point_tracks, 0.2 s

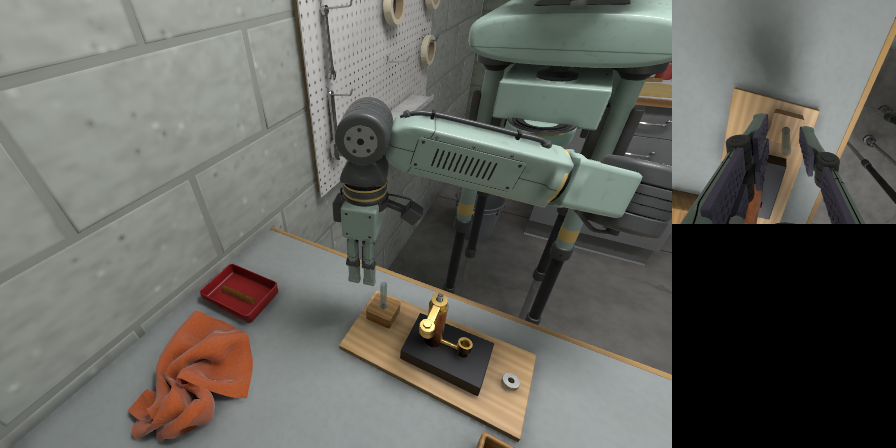R 50 73 592, 5 79 61, 30 -59 75, 30. Base. Camera 559, -7 -79 -61
0: (363.9, 208.6, 0.519)
1: (360.4, 275.4, 0.574)
2: (367.1, 255.5, 0.611)
base: (0.000, 0.000, 0.000)

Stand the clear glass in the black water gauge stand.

0: (382.0, 212.1, 0.516)
1: (378.6, 279.0, 0.570)
2: (384.0, 258.6, 0.607)
